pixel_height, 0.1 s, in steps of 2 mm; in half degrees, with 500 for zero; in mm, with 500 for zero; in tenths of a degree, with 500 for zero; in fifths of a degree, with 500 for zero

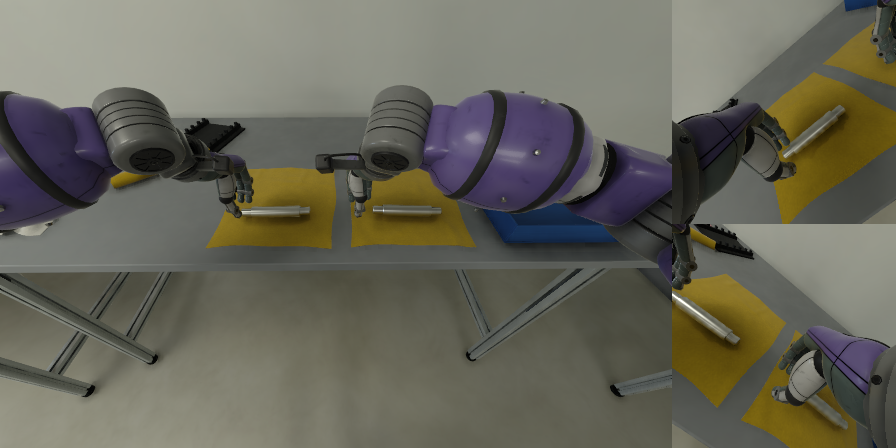R 41 313 361, 0 100 1, -11 -1 99, 28, tips 15 26 124, 21 69 125, 4 68 125, -13 69 122. L -188 315 361, 0 100 1, -11 1 -99, 28, tips 15 -26 124, 21 -68 125, 4 -68 126, -13 -69 122. Base. Head 0 46. Camera 1238, 0 72 70, 100 0 0

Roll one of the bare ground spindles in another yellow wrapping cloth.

R341205462500497500499t500500500i500500500m500500500r500500500 L233206461500503500501t500501501i500500500m500500500r500500500 B500500500 E500499
